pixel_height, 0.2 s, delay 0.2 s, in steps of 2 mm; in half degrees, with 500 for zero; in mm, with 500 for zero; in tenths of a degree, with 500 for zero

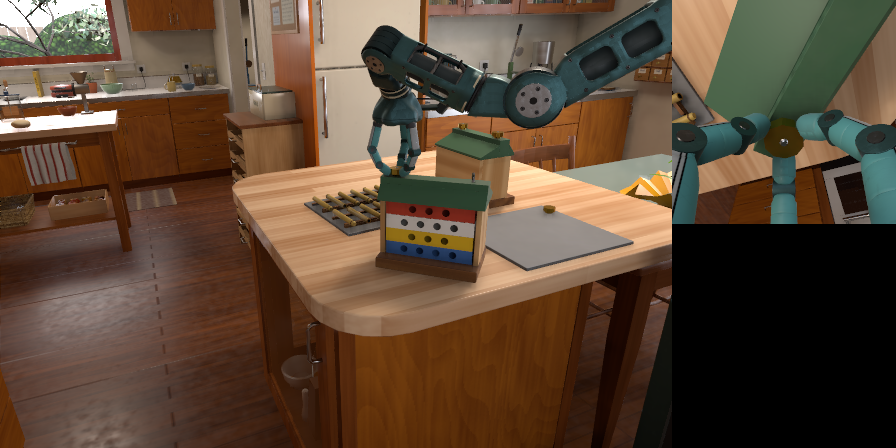R 117 259 961, 0 100 1, -45 1 -89, 23, tips 0 -21 151, 17 10 151, -17 10 151. Base. Camera 1377, -1 37 93, 100 3 0

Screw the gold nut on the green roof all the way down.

R396166560500479500501t500499500i501500500m499501500 B500500500
